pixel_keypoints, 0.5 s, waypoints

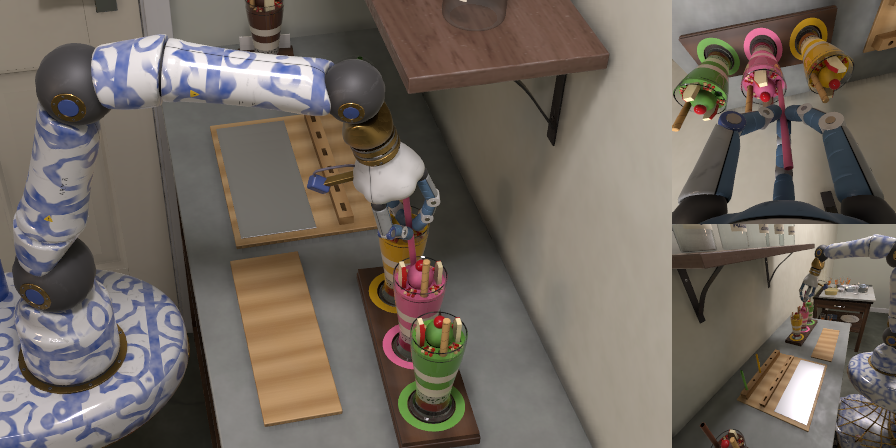R 98 -1 1459, 31 61 73, 44 -77 46, 4, tips 0 -12 146, 9 5 145, -8 4 146. Base. Camera 2053, 0 -74 -67

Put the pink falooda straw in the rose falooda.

R547412504569509503576492502t500504499i495497498m505497498 B500500500
